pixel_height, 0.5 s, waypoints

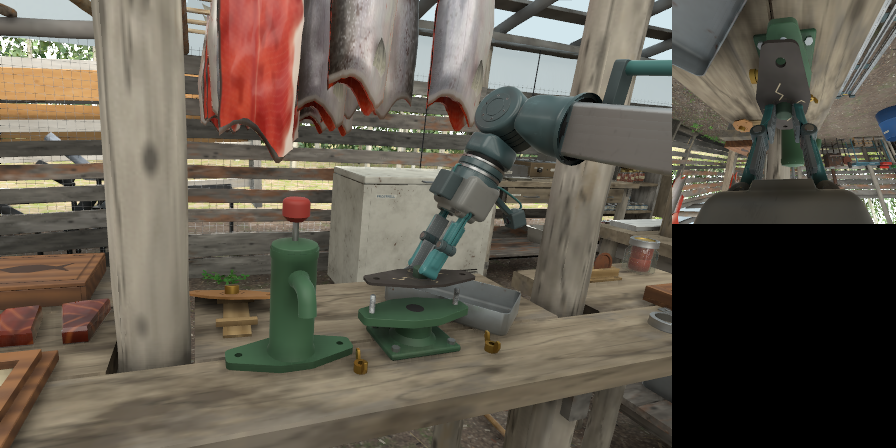R 139 180 548, -43 89 -12, 27 0 -96, 21. Base. Camera 297, 1 23 97, 100 -6 0

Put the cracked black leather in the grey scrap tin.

R450251113500566500494 B500500500
